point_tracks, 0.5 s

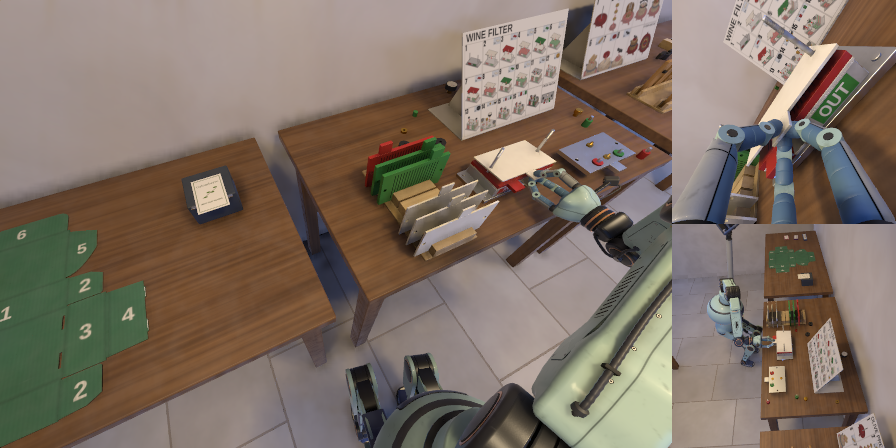R 536 -124 739, -42 -68 60, 6 64 77, 0, tips 0 -10 144, 4 4 144, -5 3 145. Base. Head -10 56. Camera 611, 0 -56 -83
0: (578.1, 205.4, 0.667)
1: (537.5, 173.6, 0.731)
2: (533.8, 179.4, 0.747)
3: (0.000, -0.010, 0.144)
4: (0.004, 0.004, 0.144)
5: (-0.005, 0.003, 0.145)
base: (0.000, 0.000, 0.000)
head: (-0.175, 0.979)

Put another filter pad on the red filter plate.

0: (577.7, 205.7, 0.667)
1: (537.1, 174.0, 0.732)
2: (533.5, 179.8, 0.748)
3: (0.000, -0.012, 0.145)
4: (0.006, 0.005, 0.145)
5: (-0.007, 0.004, 0.146)
